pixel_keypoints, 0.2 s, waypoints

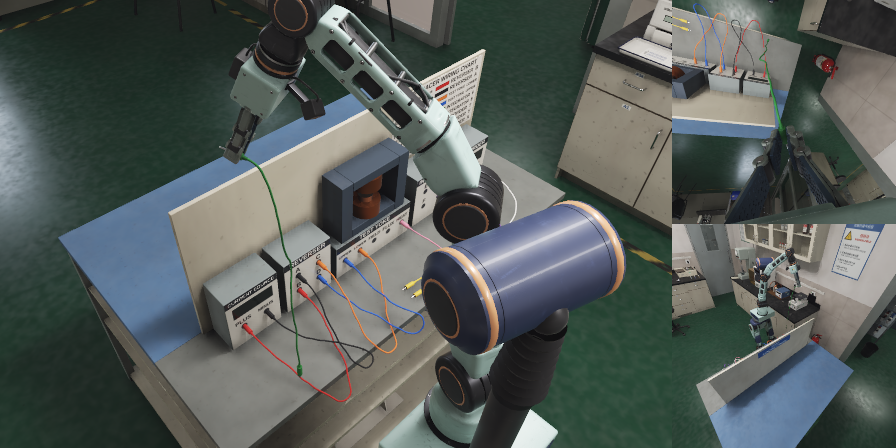R -157 -122 911, -41 54 74, -35 65 -67, 11. Base. Camera 2096, 0 -71 -70

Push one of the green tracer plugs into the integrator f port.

R427304500408378497402388506
